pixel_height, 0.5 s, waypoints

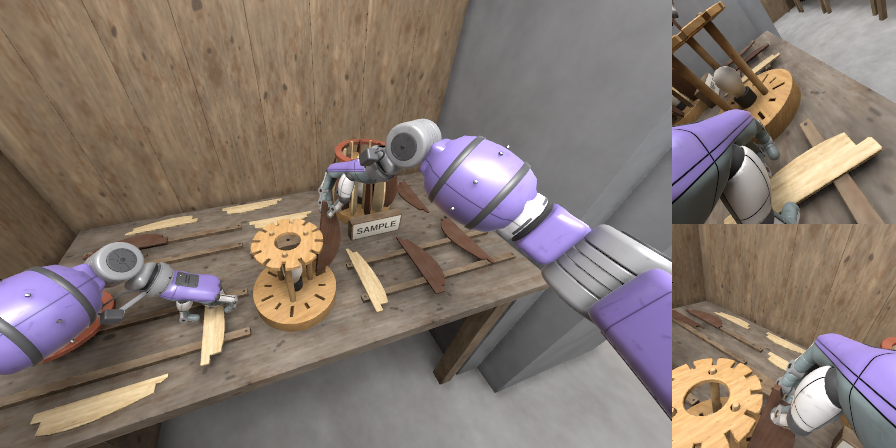R -16 327 437, -36 92 -16, -54 -6 84, 1, tips 15 38 124, 24 55 125, 6 54 125, -10 42 56. L -279 531 308, 0 100 0, -95 0 -31, 33, tips 15 -14 110, 15 -80 110, 6 -44 74, -10 -40 66. Base. Camera 558, 0 64 77, 100 0 0

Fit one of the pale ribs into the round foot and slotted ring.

R328210227500500500499t501513496i499494498m500494497r500500500 L215319008500499501492t501495496i501505498m500500499r500499500
